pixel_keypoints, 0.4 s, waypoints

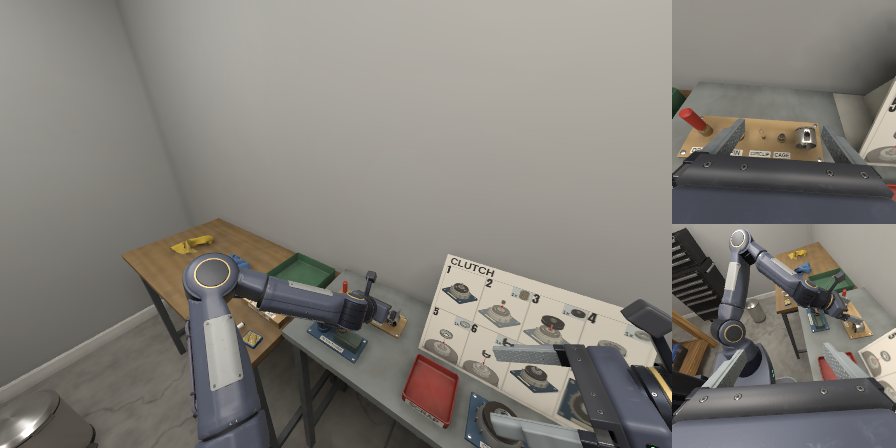R 225 214 299, -73 29 61, 58 -22 79, 110. L 143 256 729, 48 21 85, 81 27 -52, 110. Base. Camera 1554, 0 -89 -46

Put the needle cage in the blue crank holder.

R807763500667805500665689500 L528622518553626530533609495
